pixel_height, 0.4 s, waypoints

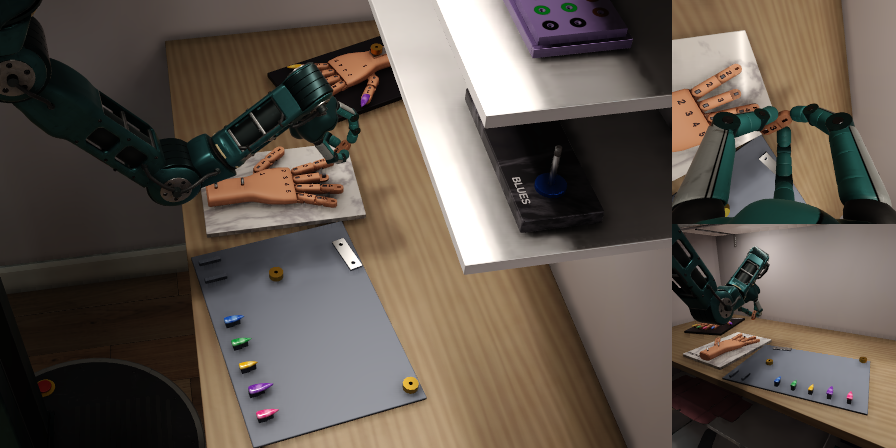R 18 1248 1412, 49 83 27, 76 -25 -60, 19, tips 0 -17 152, 15 9 152, -16 9 152. Base. Camera 1389, 0 72 70, 100 0 0

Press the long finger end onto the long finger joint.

R339130141490527552485t499507497i498497499m506492496 B500500500
